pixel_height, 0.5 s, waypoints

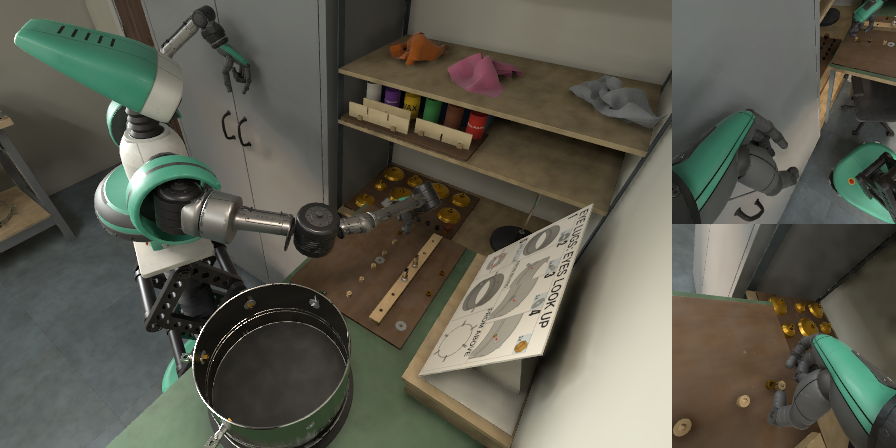R 209 792 849, 0 100 -1, -15 1 99, 21, tips 17 22 107, 17 71 108, 6 44 74, -10 40 66, -22 39 59. L -328 498 1198, -15 94 -32, -93 -25 -28, 17, tips 15 -25 124, 15 -70 125, 7 -43 74, -10 -40 66, -21 -39 59. Base. Camera 833, 0 68 73, 100 0 0

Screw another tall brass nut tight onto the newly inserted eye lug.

R400231013501500499495t500503500i500495499m500500500r500500500l500500500 L236088335500500500501t501499500i500500500m500500500r500500499l501500499 B500500500
